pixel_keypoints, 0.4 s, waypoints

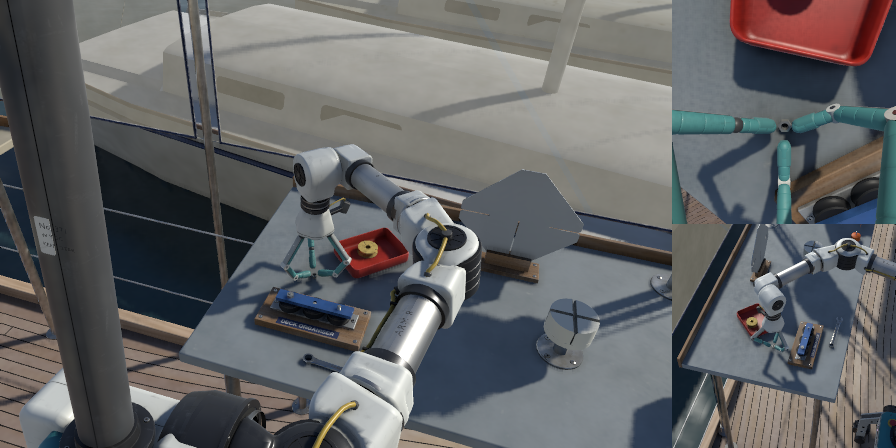R -51 126 1253, -4 79 61, 16 60 -78, 20, tips 0 -16 168, 14 8 168, -14 8 167. Camera 855, 4 -79 -61

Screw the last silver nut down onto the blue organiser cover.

R478527507476577508478598504t500500500i500500500m500500500
